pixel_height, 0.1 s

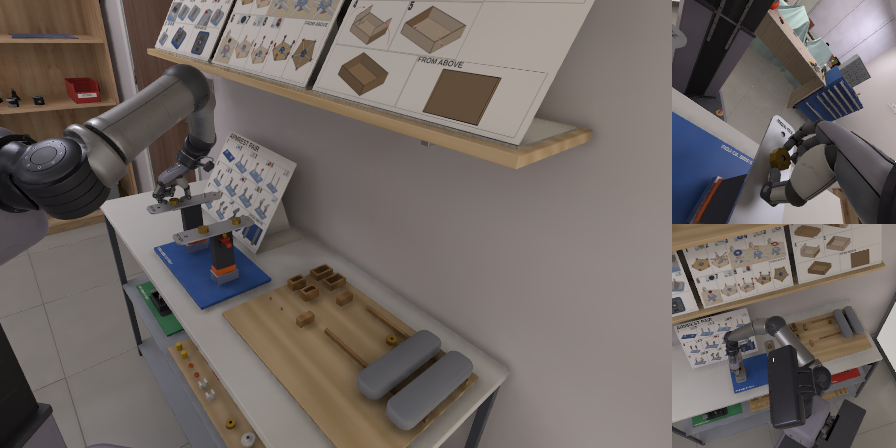R -424 482 978, 0 100 0, -91 0 -42, 18, tips 14 18 91, 14 60 92, 5 37 62, -8 34 55. Base. Camera 655, 3 47 88, 100 -5 0

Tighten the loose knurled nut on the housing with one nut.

R173202173500500500501t500500500i500500500m500500499r500500499 B500500500
